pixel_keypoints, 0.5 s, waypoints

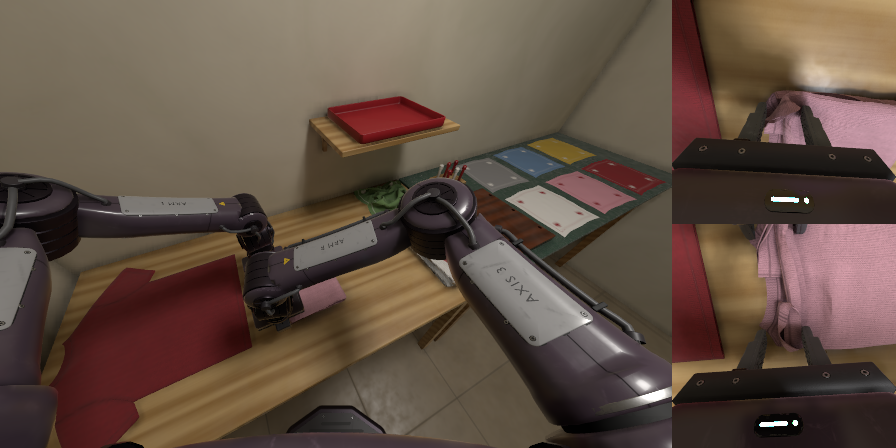R -145 253 611, -11 51 85, 91 -29 29, 44. L -196 174 692, 1 70 71, 91 -30 29, 44. Base. Head 0 45. Camera 643, 0 -70 -71

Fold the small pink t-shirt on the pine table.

R427630471423649475447634476 L416551477436580480416591479 B500500500
